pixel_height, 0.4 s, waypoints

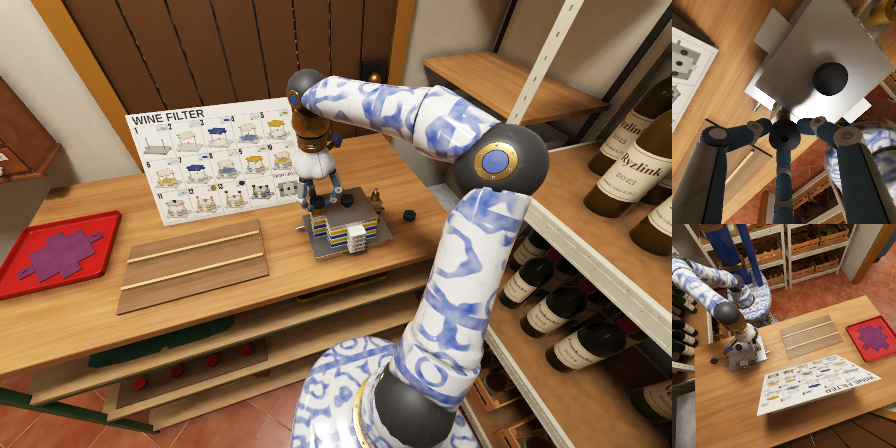R -46 449 485, 1 100 -1, 44 -1 -90, 33, tips 0 -24 146, 21 13 146, -21 12 147. Base. Camera 593, 0 74 67, 100 0 0

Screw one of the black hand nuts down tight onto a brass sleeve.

R316199143500486500480t500525487i469481478m533482477 B500500500
